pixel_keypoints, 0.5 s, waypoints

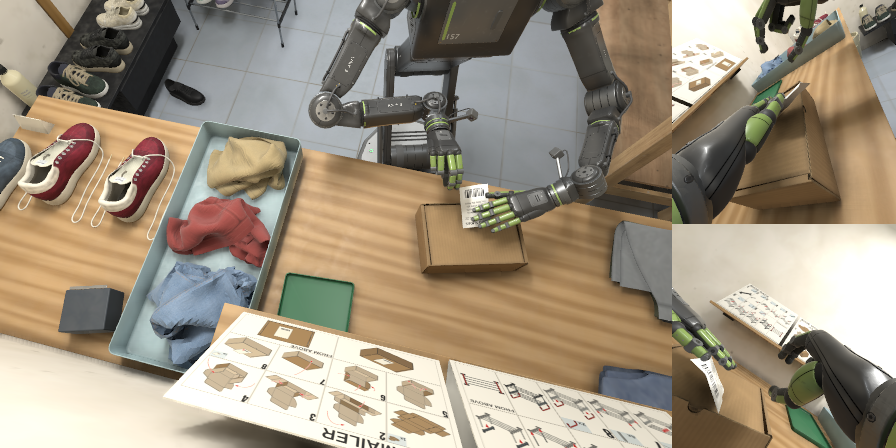R 293 -106 976, 6 97 23, 1 23 -97, 44, tips 15 17 124, 24 77 125, 7 76 125, -10 41 66, -22 39 60. L 455 -27 1053, -29 40 87, 93 -10 36, 29, tips 56 -104 75, 27 -143 98, 5 -152 103, -18 -143 101, -39 -122 87. Base. Camera 1078, -1 -34 -94

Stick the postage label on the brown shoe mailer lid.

R612367500608435504617440496t500500500i499500499m500500500r500500499l500500500 L741437456708469460697471462t500500500i500499499m500499499r500497496l500498497 B500500500
